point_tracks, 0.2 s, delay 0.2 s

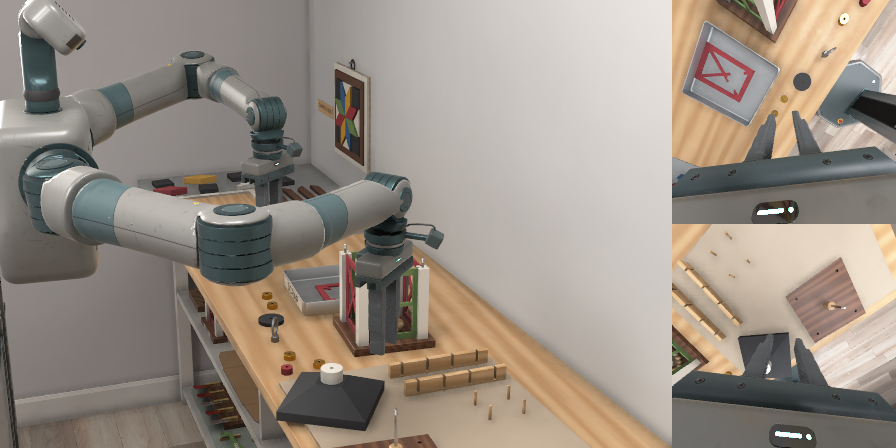R 81 199 1758, 0 95 32, -46 29 -84, 39. L -146 11 2292, 1 95 32, -57 27 -78, 31. Base. Camera 918, -1 -95 -31
0: (383.7, 274.4, 1.719)
1: (390.3, 333.8, 1.783)
2: (375.4, 347.1, 1.733)
10: (267.5, 175.7, 2.254)
11: (261.9, 231.1, 2.272)
12: (276.3, 224.8, 2.313)
base: (0.000, 0.000, 0.000)

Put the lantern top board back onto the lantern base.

0: (393.6, 310.7, 1.625)
1: (396.7, 371.8, 1.690)
2: (389.2, 388.2, 1.635)
10: (267.4, 175.8, 2.254)
11: (261.9, 231.2, 2.272)
12: (276.2, 224.9, 2.312)
